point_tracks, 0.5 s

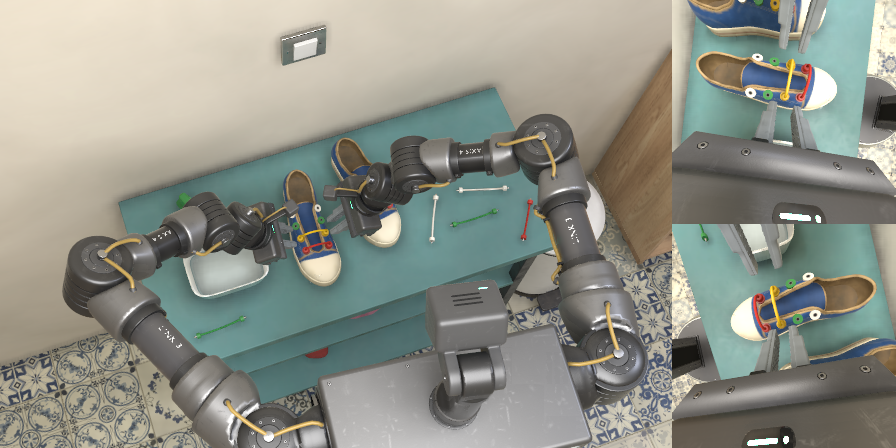R -1 0 1920, -48 35 80, -26 -93 25, 15. L -96 27 1902, 41 9 91, 25 95 -21, 21. Base. Camera 2674, 3 -38 -92
0: (364.6, 200.6, 1.824)
1: (336.7, 230.9, 1.916)
2: (332.2, 214.6, 1.925)
10: (257.6, 231.4, 1.793)
11: (289.4, 246.2, 1.898)
12: (284.5, 226.6, 1.906)
base: (0.000, 0.000, 0.000)

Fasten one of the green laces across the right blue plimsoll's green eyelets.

0: (348.9, 174.5, 1.788)
1: (331.5, 214.4, 1.880)
2: (325.2, 192.8, 1.898)
10: (221.8, 261.7, 1.750)
11: (245.2, 284.6, 1.857)
12: (239.0, 262.7, 1.870)
